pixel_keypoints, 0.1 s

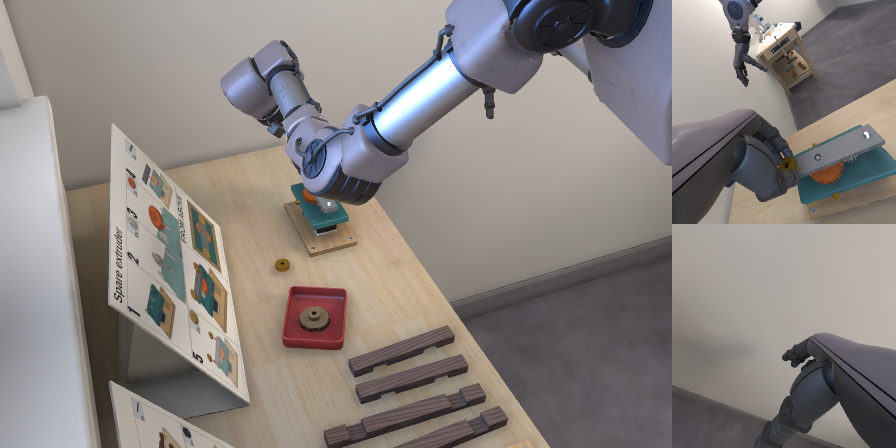R 315 -272 1470, 0 76 65, -20 -64 75, 96, tips 15 -12 123, 26 105 124, 5 106 125, -16 106 122, -40 102 103. L -52 -114 1299, 1 75 66, -85 35 -39, 16, tips 18 -30 124, 22 -63 126, 5 -61 125, -12 -43 56, -28 -40 51. Base. Camera 1720, 0 -76 -65

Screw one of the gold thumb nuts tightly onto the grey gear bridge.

R650237500 L470330500467413502477408498t498479493i499512496m500509496r500500500l500501501 B500500500
